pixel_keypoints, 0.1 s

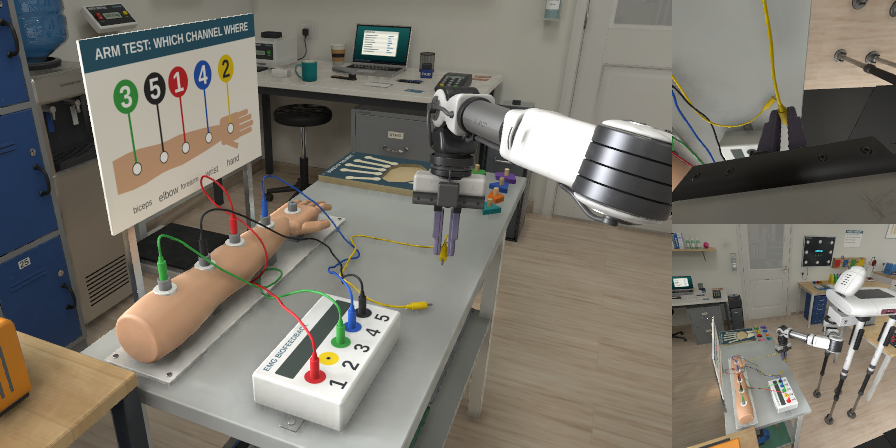R 177 38 946, -3 97 26, 97 9 -21, 11. Base. Camera 540, 0 -91 -42

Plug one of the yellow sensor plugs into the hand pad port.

R602399483591505496603505501 B500500500
